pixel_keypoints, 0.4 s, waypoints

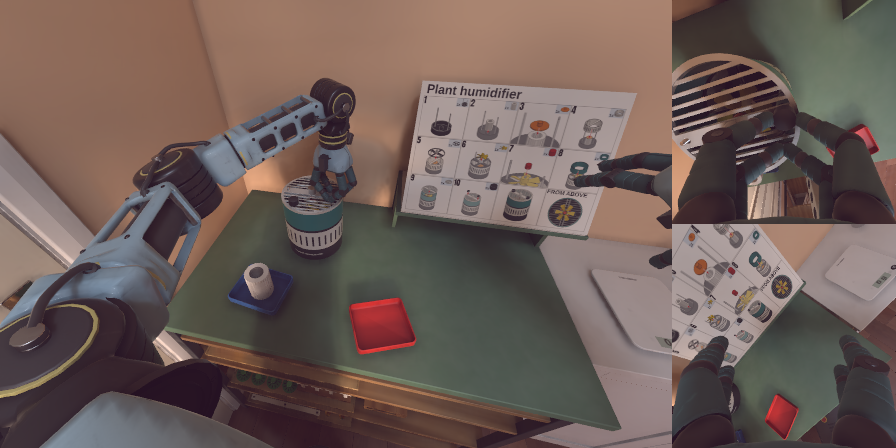R 394 -17 349, 24 14 96, 52 82 -25, 112, tips 19 -66 131, 19 66 131, -19 66 131, -19 -66 131. L -7 -74 653, 0 72 69, 88 33 -34, 19, tips 18 18 130, 19 -17 131, -19 -7 127, -19 6 127. Base. Head 32 44. Camera 1416, 0 -72 -69

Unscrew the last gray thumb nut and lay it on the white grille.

R885442502758423501836543503t500500500i500500500m500500500r500500500 L504386503507450520499456485t500489496i500517493m500505498r500496498 B500500500 E499500
